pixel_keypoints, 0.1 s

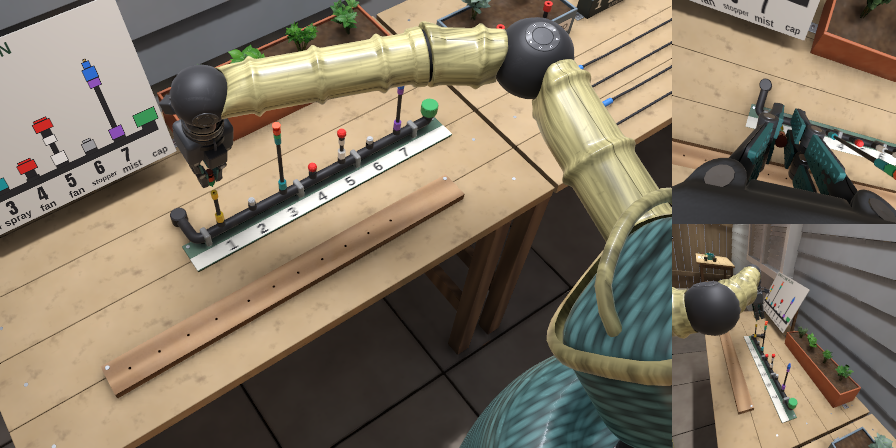R -223 -95 1243, -14 37 92, 83 -46 31, 13. Camera 1159, 0 -57 -82

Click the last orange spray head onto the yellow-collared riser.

R368366503365421504376412501
